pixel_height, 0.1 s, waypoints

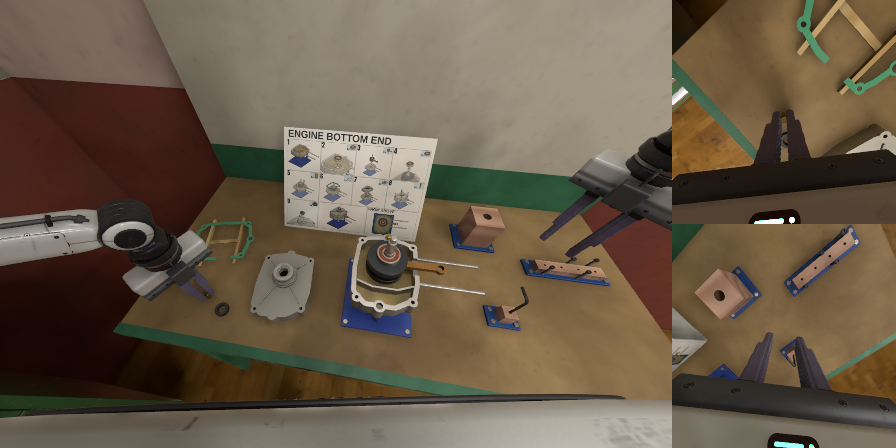R 442 362 251, 0 100 -1, 56 0 -83, 36. L -315 520 212, 0 100 0, 59 1 81, 9. Base. Camera 551, 0 78 63, 100 0 0

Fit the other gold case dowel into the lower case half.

R560241189 L206285076500499499491 B500500500
